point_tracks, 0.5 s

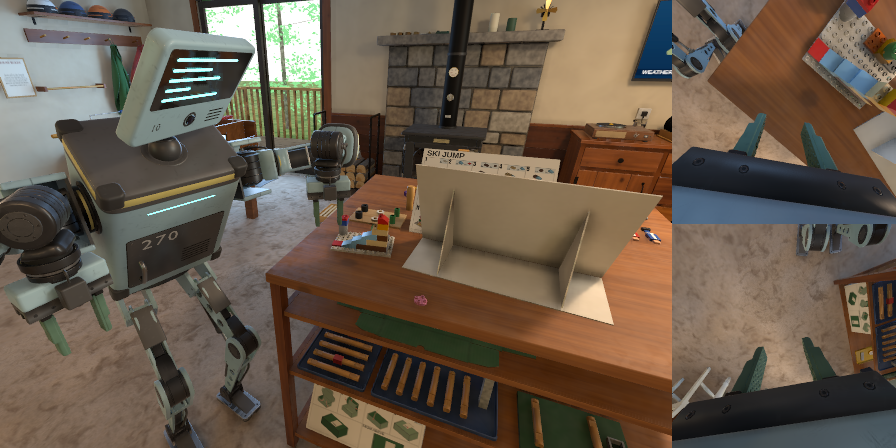R -404 177 542, 1 90 44, 53 -38 76, 50. L -21 -9 931, 0 90 44, 99 -8 15, 50. Base. Camera 540, 0 -90 -43
0: (55.8, 270.7, 0.490)
1: (58.3, 347.7, 0.515)
2: (106.4, 320.3, 0.569)
10: (326.9, 178.0, 0.878)
11: (340.0, 218.8, 0.936)
12: (314.9, 220.7, 0.926)
base: (0.000, 0.000, 0.000)

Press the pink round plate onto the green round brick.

0: (57.5, 269.1, 0.492)
1: (59.5, 346.0, 0.517)
2: (107.4, 318.9, 0.571)
10: (327.1, 177.7, 0.881)
11: (340.2, 218.5, 0.938)
12: (315.1, 220.3, 0.928)
base: (0.001, -0.009, -0.030)
